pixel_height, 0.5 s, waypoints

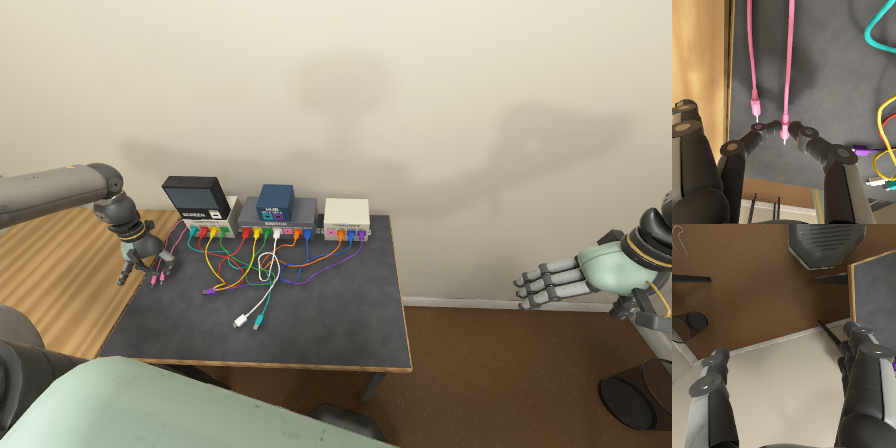R 414 425 195, 0 100 0, -97 0 26, 126, tips 0 -75 145, 23 74 147, 0 74 147, -23 74 147. L -519 655 394, 2 99 -15, 98 1 19, 6, tips 0 14 144, 23 -96 135, 0 -10 146, -23 -96 135. Base. Camera 701, 0 75 67, 100 0 0

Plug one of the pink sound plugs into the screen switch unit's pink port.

R570301276500500500500i500500500m500500500r500500500 L159271051500496500494t500494498i500512507m500509497r500507505 B499500500
